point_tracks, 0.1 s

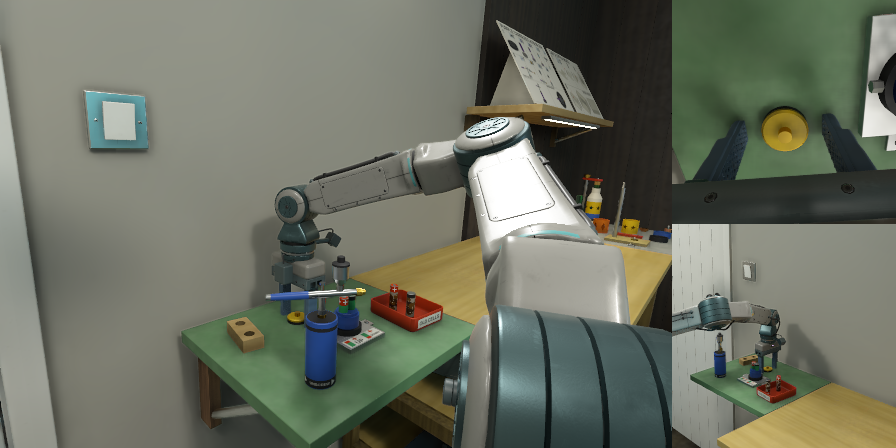R -78 181 769, -3 98 21, 70 17 -70, 66. Base. Camera 1174, 3 -98 -21
0: (296.8, 255.9, 0.744)
1: (283.2, 306.7, 0.798)
2: (310.1, 321.0, 0.739)
base: (0.000, 0.000, 0.000)

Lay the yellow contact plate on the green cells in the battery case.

0: (296.9, 256.0, 0.744)
1: (287.6, 309.0, 0.788)
2: (305.3, 318.5, 0.748)
